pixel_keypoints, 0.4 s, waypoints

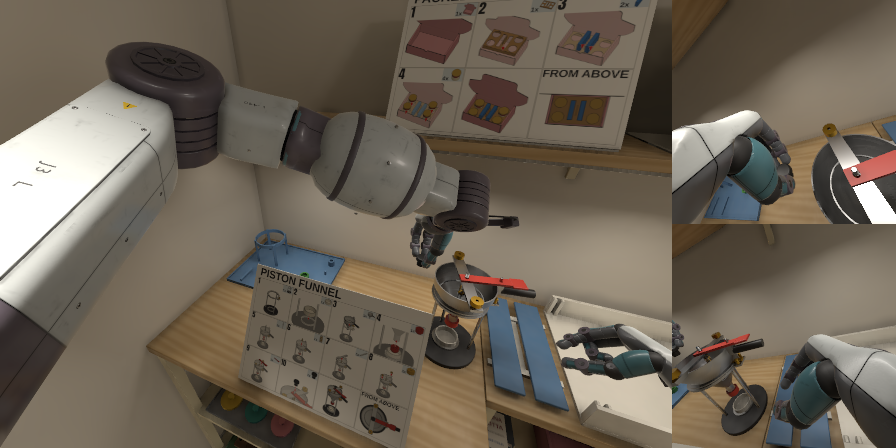R 492 271 554, -68 37 63, 46 -46 76, 10, tips 21 37 153, 23 80 154, 8 54 93. L 222 80 664, -5 82 57, 0 57 -82, 19, tips 22 -38 153, 30 -78 154, 6 -77 154. Base. Camera 696, 0 -85 -52

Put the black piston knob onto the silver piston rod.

R813685498733702495730681504t500500500i500500500m500500500 L643475419629548429623538412t501493498i500504499m500502499 B500500500
